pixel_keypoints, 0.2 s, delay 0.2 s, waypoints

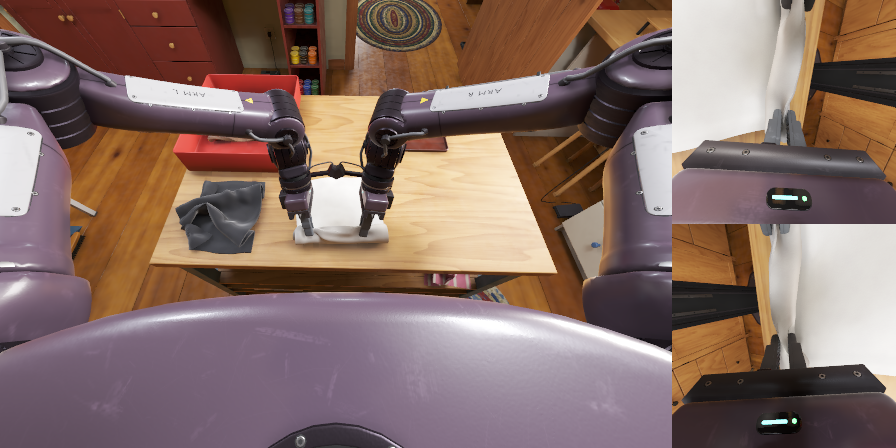R 69 14 608, -14 79 60, 0 -60 80, 11. L -68 13 610, 14 79 60, 0 61 -79, 8. Base. Head 0 63. Camera 604, 0 -46 -89

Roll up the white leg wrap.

R535427587526497540525491534 L464426587473495540474491533 B500500500
